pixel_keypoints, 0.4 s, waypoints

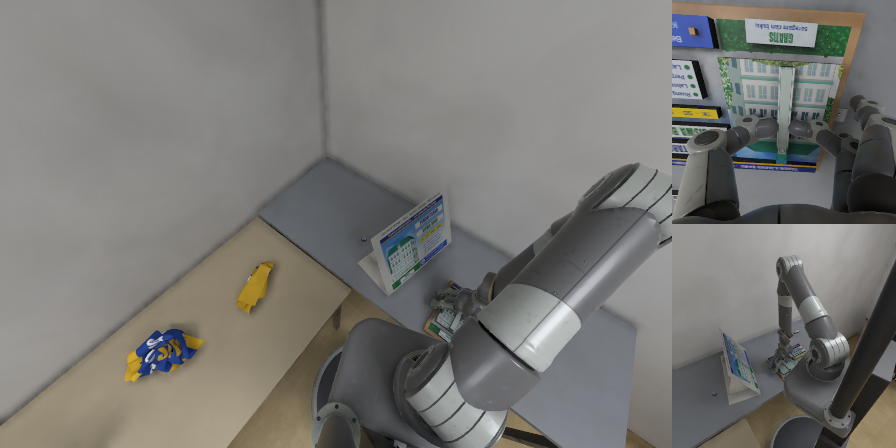R 467 344 910, 2 57 82, -78 -51 37, 11, tips 0 -19 158, 30 94 176, 0 16 160, -30 94 176. Base. Camera 988, 0 -56 -83

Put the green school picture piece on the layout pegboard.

R634621508623636509618631504t500505497i500500500m500494498r500501500 B500500500
